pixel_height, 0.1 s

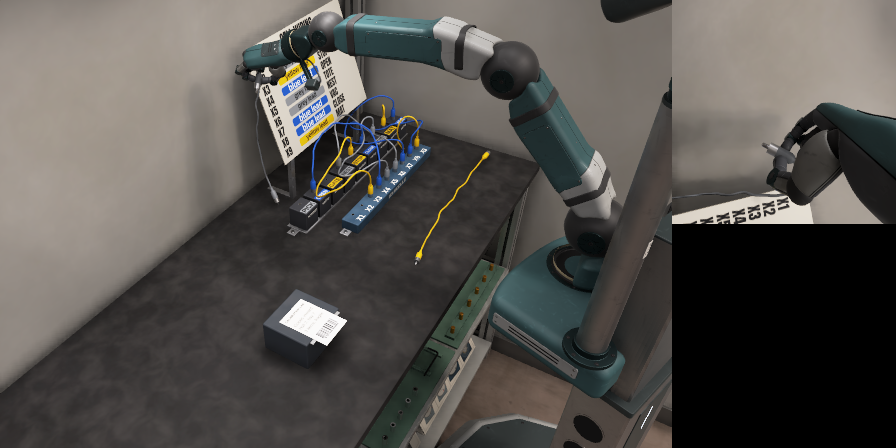R -176 624 1262, -23 82 53, -97 -25 -3, 2, tips 19 34 106, 19 57 108, 7 45 62. Base. Camera 1027, 0 63 77, 100 0 0

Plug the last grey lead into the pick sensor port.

R256070426500500500498t501506497i501493496m500500500 B500500500
